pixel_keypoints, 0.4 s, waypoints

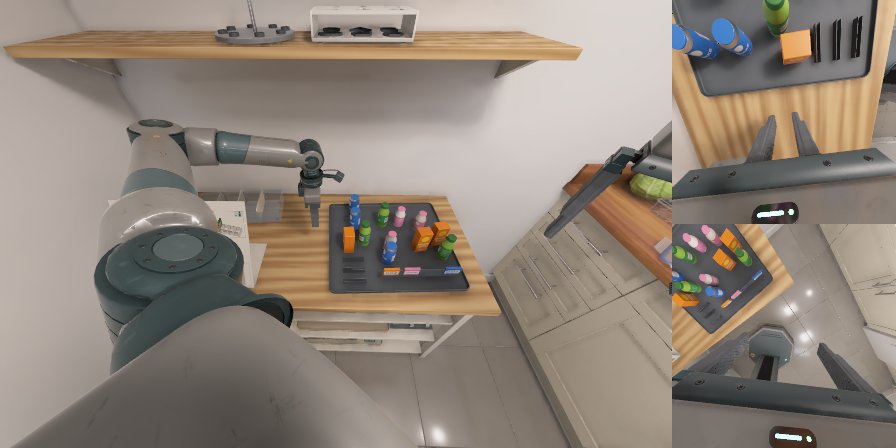R 389 43 315, 0 68 73, 71 52 -48, 128. L -74 -15 813, -1 68 73, 4 73 -68, 30. Base. Head 45 47. Camera 717, 0 -68 -73

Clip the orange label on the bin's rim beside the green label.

R869441499712503499848596500 L524480405523528414521510417 B500500500 E499500
